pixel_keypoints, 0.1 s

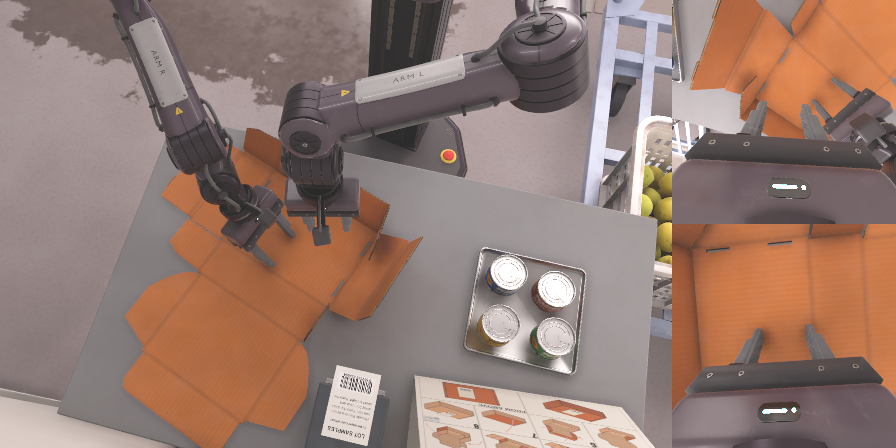R -110 43 1167, 42 56 71, -55 78 -29, 60. L -12 -1 1023, 8 42 90, -100 0 9, 49. Base. Camera 1119, -2 -36 -93

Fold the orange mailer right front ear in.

R411480512456507513430559512 L480452513465501511508492517 B500500500
